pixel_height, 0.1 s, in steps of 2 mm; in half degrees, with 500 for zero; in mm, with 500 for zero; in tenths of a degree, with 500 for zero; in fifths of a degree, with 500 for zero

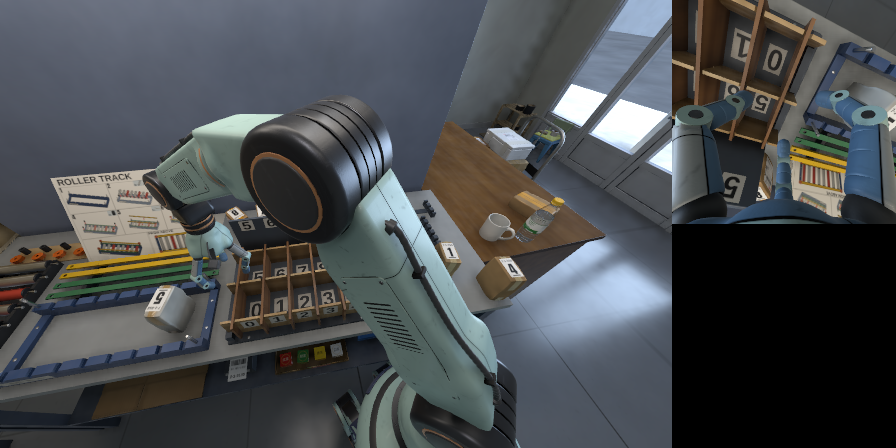R -280 502 302, 4 99 -11, -100 3 -2, 79, tips 0 -48 147, 41 24 147, -42 23 147. Base. Head -30 47. Camera 1528, 0 74 68, 100 0 0

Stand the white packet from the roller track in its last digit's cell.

R203275512505500501499t500500500i500500500m500500500 B500500500 E500500
